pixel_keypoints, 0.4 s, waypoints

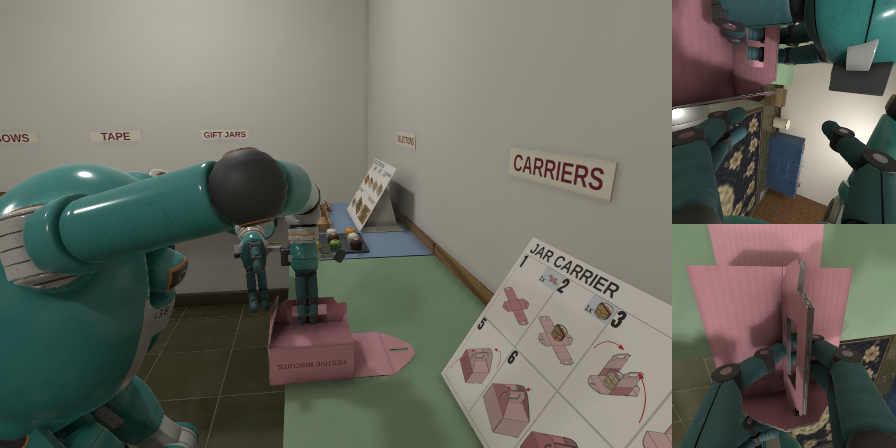R -58 181 780, 4 100 4, 13 3 -99, 2, tips 0 -6 143, 12 13 146, -12 13 146. L -150 122 764, 25 57 -79, 7 -82 -57, 84, tips 0 51 145, 12 -49 147, -12 -51 146. Base. Camera 471, -1 -96 -26

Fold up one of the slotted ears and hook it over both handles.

R471547462472628500473640478t500487501i500506500m500506500 L415536500417562497420622504t500500500i500499500m500499500 B500500500
